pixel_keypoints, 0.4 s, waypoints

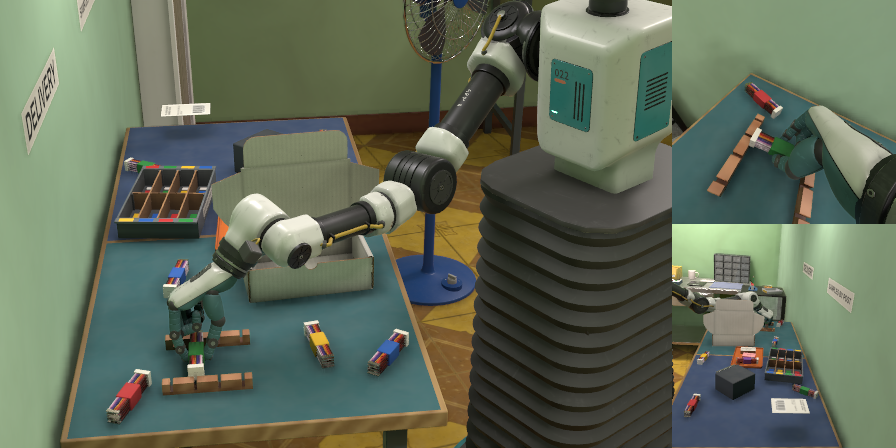R -215 196 1492, 2 99 16, -99 4 -12, 8, tips 15 30 124, 16 61 126, 6 44 63, -10 41 57, -22 41 51. Base. Camera 881, -1 -89 -46

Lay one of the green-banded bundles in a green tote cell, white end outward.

R356562495366675495353676496t504534485i506464482m500501499r500502499l500500500 B500500500
